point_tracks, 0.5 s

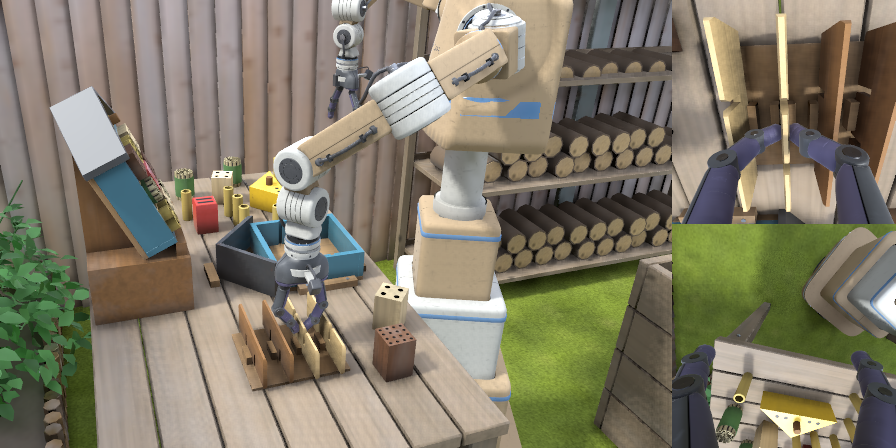R 24 -292 1799, -4 90 44, 53 39 -75, 126, tips 0 -74 146, 0 74 147. L -62 179 1130, -4 90 44, -93 12 -34, 1, tips 0 10 146, 0 -8 146. Base. Camera 715, 4 -90 -44
0: (345.5, 77.4, 1.746)
1: (330.0, 113.0, 1.854)
2: (357.9, 127.0, 1.744)
3: (0.000, -0.074, 0.146)
4: (0.000, 0.074, 0.147)
10: (301.1, 265.0, 1.077)
11: (294.2, 324.7, 1.126)
12: (305.7, 322.6, 1.133)
13: (0.000, 0.010, 0.146)
14: (0.000, -0.008, 0.146)
base: (0.000, 0.000, 0.000)

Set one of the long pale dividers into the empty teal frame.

0: (345.6, 77.4, 1.746)
1: (330.0, 113.0, 1.854)
2: (357.9, 126.9, 1.744)
10: (302.9, 221.9, 1.064)
11: (296.5, 284.5, 1.112)
12: (307.3, 282.7, 1.119)
13: (0.000, -0.002, 0.139)
14: (0.000, 0.012, 0.136)
